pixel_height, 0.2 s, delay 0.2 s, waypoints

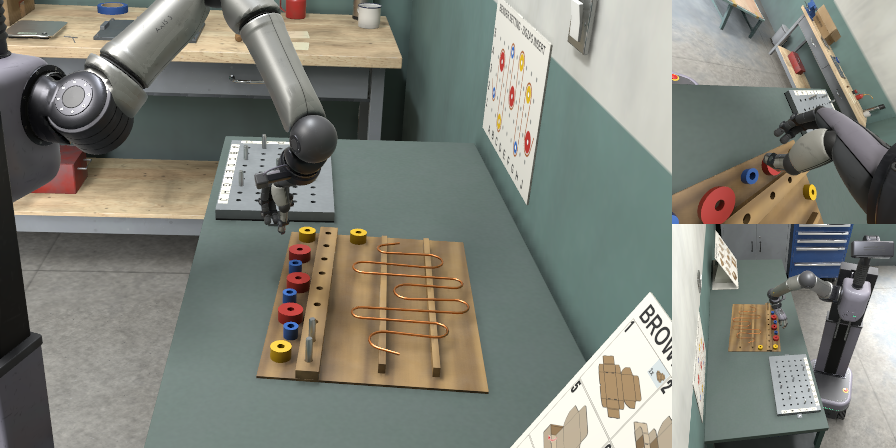R -73 598 1254, 0 100 1, -48 -1 88, 25, tips 13 21 105, 20 58 105, 5 58 106, -8 34 55. Base. Camera 689, 2 43 90, 100 -4 0

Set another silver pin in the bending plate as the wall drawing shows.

R292255090499510500501t500500500i500500500m500500500r500500499 B500500500
